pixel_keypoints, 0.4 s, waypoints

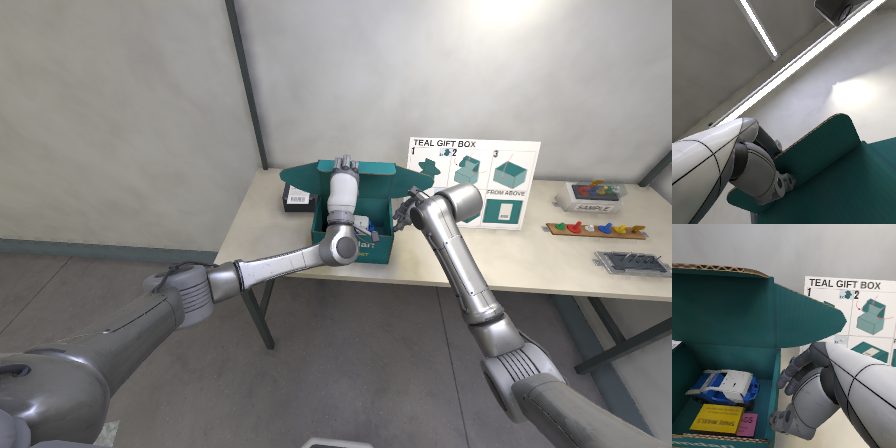R 180 -5 800, -49 56 67, 32 -60 74, 31, tips 15 27 134, 25 74 135, 6 74 135, -11 75 131. L 38 -151 729, 7 -62 78, -1 78 62, 0, tips 17 -43 133, 25 -57 136, 6 -58 134, -11 -57 132. Base. Head 5 46. Camera 1539, 0 -70 -72

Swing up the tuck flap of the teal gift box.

R589460504558507500561489507t498493501i500499500m500500500 L512469551513429529513420526t500487495i498512495m500505498r500506497 B500500501
